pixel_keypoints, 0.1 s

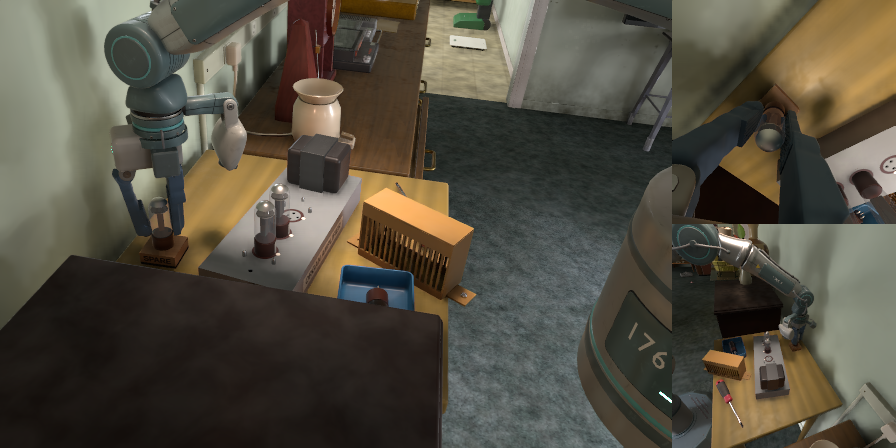R -235 -1 800, -6 82 56, 93 -16 34, 27. Base. Camera 519, 7 -83 -56

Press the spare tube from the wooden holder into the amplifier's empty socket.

R326379497328494503343491491 B500500500
